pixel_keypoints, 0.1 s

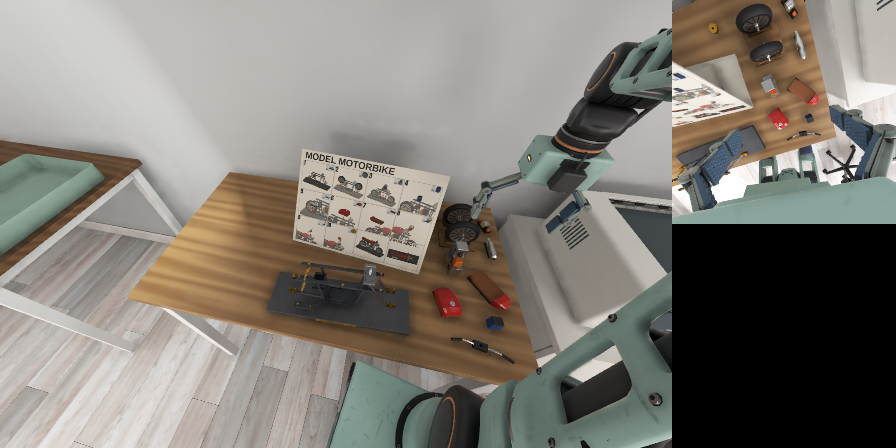R 378 -3 511, 0 66 75, 96 22 -19, 138. Base. Camera 649, 0 -65 -76

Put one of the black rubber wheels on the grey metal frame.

R694423597638486550687485611 B500500500
